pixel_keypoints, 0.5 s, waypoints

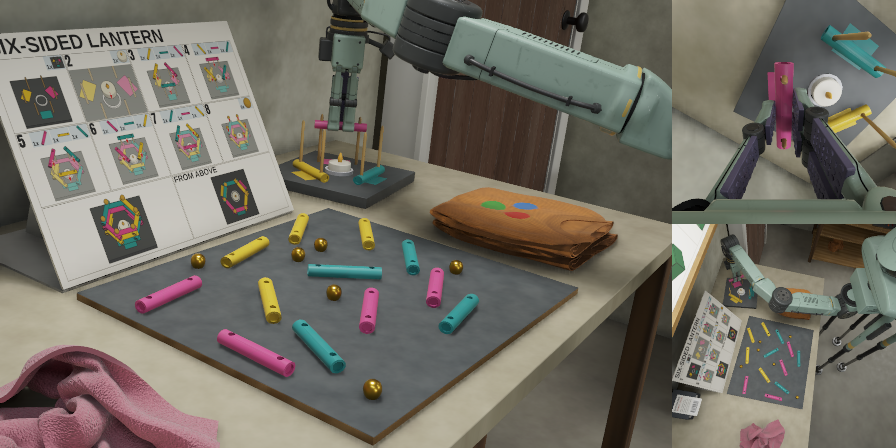R 8 -181 1470, -9 94 33, 5 34 -94, 16. Base. Camera 415, 8 -94 -33

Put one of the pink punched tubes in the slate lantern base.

R507290513500388511501394515
